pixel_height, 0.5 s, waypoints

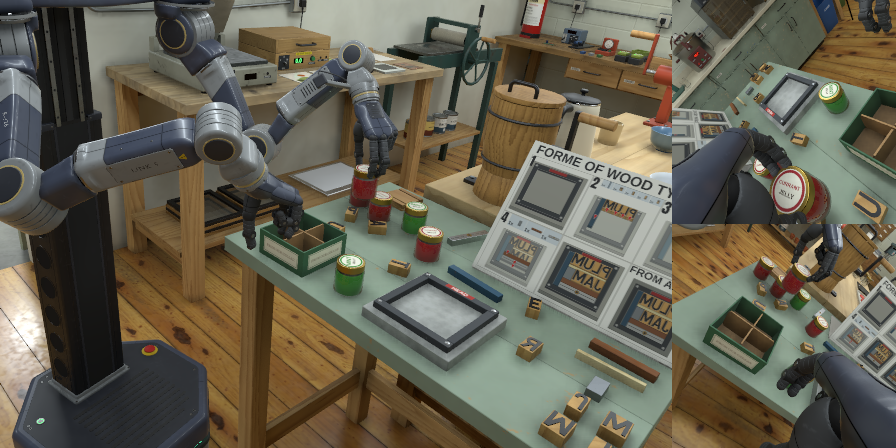R -70 474 857, 0 100 0, 71 0 71, 58, tips 15 10 125, 24 83 126, 6 84 126, -10 40 66, -21 39 60. L 111 445 1150, 1 100 0, -46 0 89, 46, tips 15 -16 124, 23 -78 125, 5 -78 125, -10 -42 56, -22 -42 51. Base. Camera 615, 5 46 89, 100 -10 0

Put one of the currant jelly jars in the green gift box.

R268234141500500500499t500500500i500500500m500500500r500500499l500500500 L306181150500549501485t505454482i498524494m500523492r500500500l501500500 B500500500
